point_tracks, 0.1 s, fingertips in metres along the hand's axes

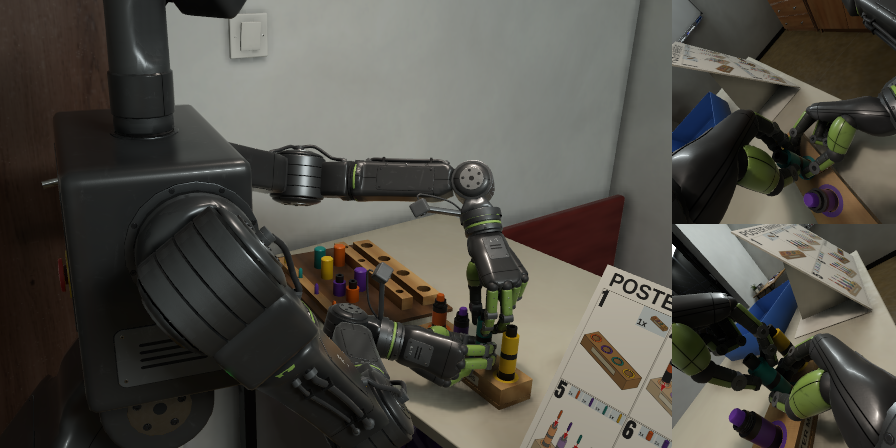R 230 195 1135, 79 8 60, 56 31 -77, 17, tips 16 29 125, 23 62 125, 8 61 124, -10 43 56, -22 41 51. L 234 154 1125, -2 94 35, -30 -34 89, 16, tips 20 -32 124, 23 -63 126, 5 -63 124, -10 -41 57, -22 -41 51. Base. Camera 1405, 2 -93 -36
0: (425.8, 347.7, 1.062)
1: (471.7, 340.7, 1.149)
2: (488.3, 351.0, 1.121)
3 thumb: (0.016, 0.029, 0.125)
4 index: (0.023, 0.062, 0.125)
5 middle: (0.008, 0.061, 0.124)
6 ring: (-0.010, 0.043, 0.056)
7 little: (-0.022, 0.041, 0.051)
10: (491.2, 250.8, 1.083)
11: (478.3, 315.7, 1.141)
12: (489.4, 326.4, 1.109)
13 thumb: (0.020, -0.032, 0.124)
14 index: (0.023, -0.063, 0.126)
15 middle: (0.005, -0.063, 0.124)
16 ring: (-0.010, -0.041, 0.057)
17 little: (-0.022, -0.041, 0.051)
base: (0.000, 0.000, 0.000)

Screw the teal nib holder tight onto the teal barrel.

0: (425.4, 347.3, 1.062)
1: (474.3, 342.2, 1.144)
2: (484.4, 348.4, 1.127)
3 thumb: (0.018, 0.060, 0.113)
4 index: (0.021, 0.049, 0.121)
5 middle: (0.005, 0.045, 0.117)
6 ring: (-0.011, 0.042, 0.056)
7 little: (-0.021, 0.042, 0.052)
10: (491.0, 251.2, 1.082)
11: (480.8, 318.0, 1.135)
12: (486.6, 324.6, 1.115)
13 thumb: (0.014, -0.049, 0.118)
14 index: (0.022, -0.053, 0.122)
15 middle: (0.006, -0.056, 0.122)
16 ring: (-0.010, -0.043, 0.056)
17 little: (-0.022, -0.042, 0.051)
